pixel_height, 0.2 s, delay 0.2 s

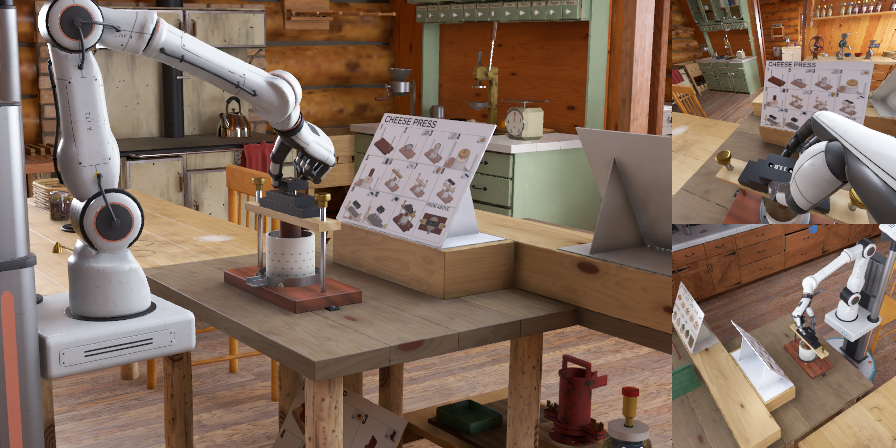R -101 310 2184, -33 81 49, 84 1 55, 25, tips 21 35 176, 21 100 178, 9 64 88, -15 61 79, -31 59 72. Base. Camera 567, 0 18 98, 100 0 0

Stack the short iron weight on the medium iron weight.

R289183248500500500485t503532491i505470491m500500500r500500500l501500500 B500500500
